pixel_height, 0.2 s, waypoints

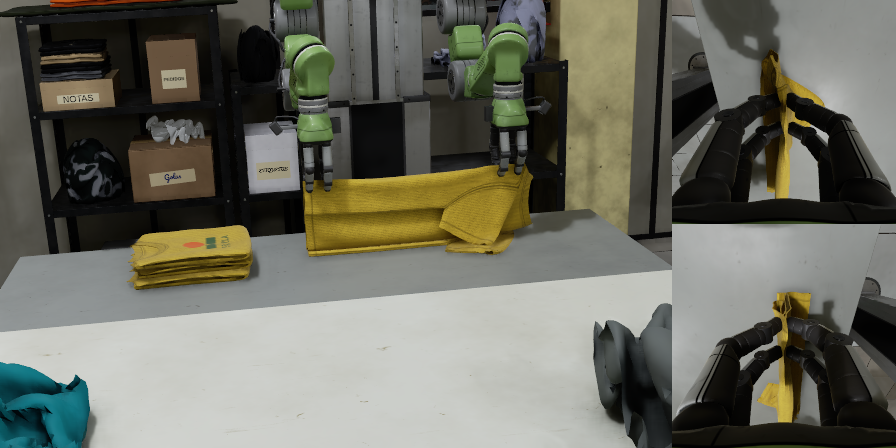R -61 475 1840, 0 100 0, -14 0 99, 0, tips 18 -7 147, 18 9 147, -18 8 147, -18 -8 147. L 337 473 1892, 0 100 0, 13 0 -99, 0, tips 19 7 147, 18 -9 147, -18 -6 147, -18 11 147. Base. Camera 628, -1 29 96, 100 5 0

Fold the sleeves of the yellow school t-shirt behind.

R315175167501500500500t500535475i500454463m500454461r500548459 L505159168500500500500t500466476i500546463m500545462r500453464
